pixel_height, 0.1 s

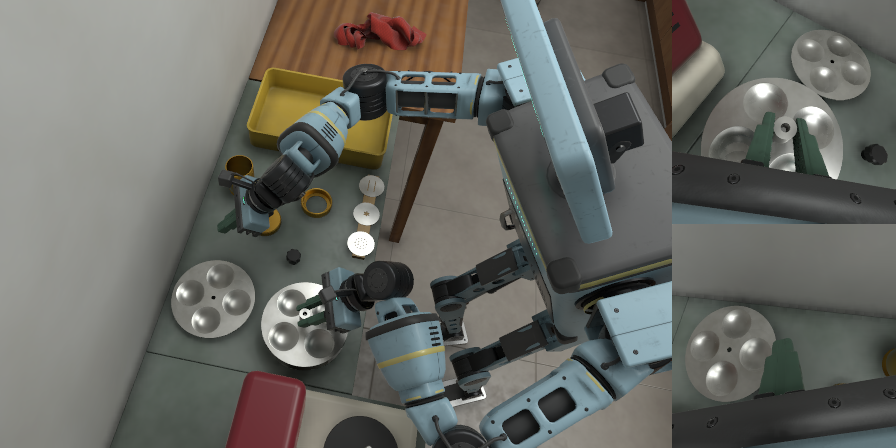R -173 985 538, -63 77 -9, -17 -2 99, 0. L 2 1000 351, -70 71 -8, -11 0 99, 21. Base. Camera 1107, 6 87 49, 100 -6 0

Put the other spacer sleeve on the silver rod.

R223226122 L304319084500500499489 B500500500
